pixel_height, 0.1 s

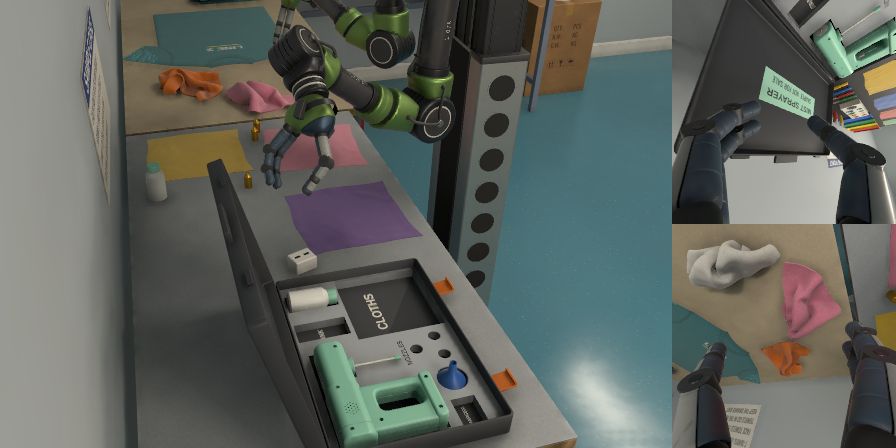R -155 641 2017, -24 94 24, -15 21 -97, 126, tips 0 -75 146, 12 74 147, -12 74 147. L -76 574 984, -28 76 -58, 84 -9 -53, 52, tips 0 35 145, 12 -34 147, -12 -34 146. Base. Camera 884, 0 56 83, 100 0 0

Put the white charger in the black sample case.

R284027243 L296195256515511488501t500500500i500500500m500500500 B500500500
